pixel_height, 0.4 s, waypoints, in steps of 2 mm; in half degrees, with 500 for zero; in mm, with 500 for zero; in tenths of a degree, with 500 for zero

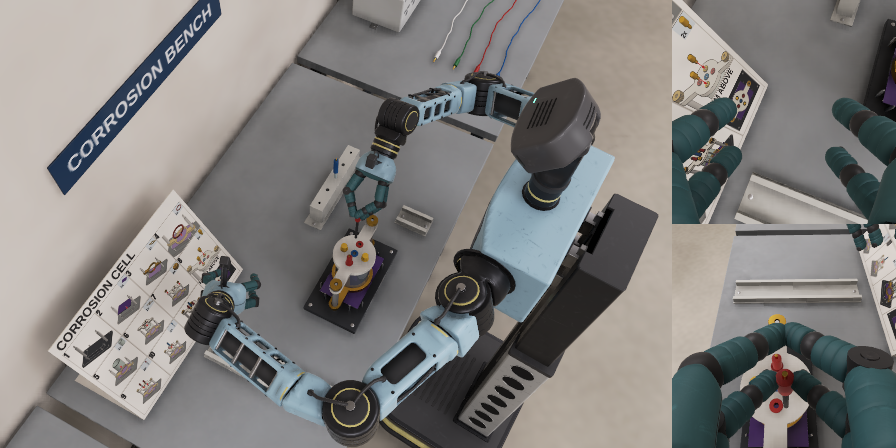R 77 1192 716, -37 56 -74, -89 0 45, 0, tips 19 -4 130, 19 5 130, -19 12 131, -19 -10 131. L -183 1258 574, 8 74 66, 99 0 -13, 59, tips 19 38 131, 19 -38 131, -19 -38 131, -19 37 131. Base. Camera 2329, 2 87 50, 100 -3 0

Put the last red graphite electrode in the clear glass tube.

R360214567500501500500t500523485i500466472m500462473r500538472 L234283536500500500501t500500500i500500500m500499500r500500500 B500500500
